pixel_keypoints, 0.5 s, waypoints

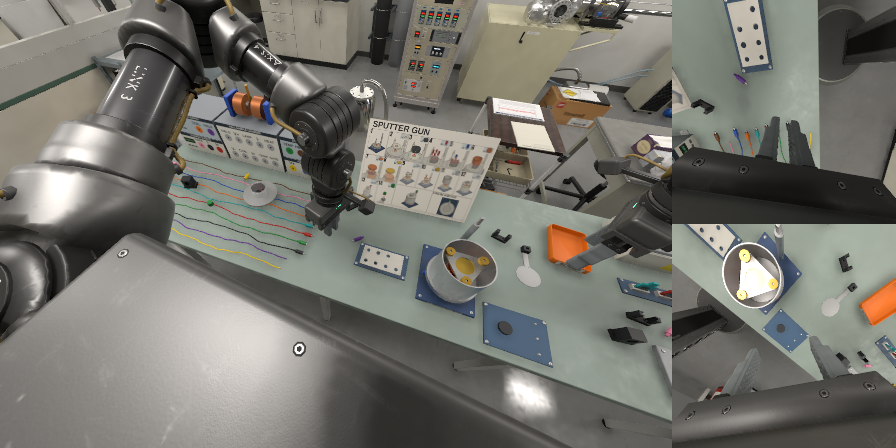R 459 49 409, 0 57 82, 80 -49 34, 69. L -13 10 569, 0 57 82, -65 63 -43, 14. Base. Camera 1546, 0 -57 -82

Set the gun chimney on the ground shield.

R828478501 L481448560476509532490480566 B500500500
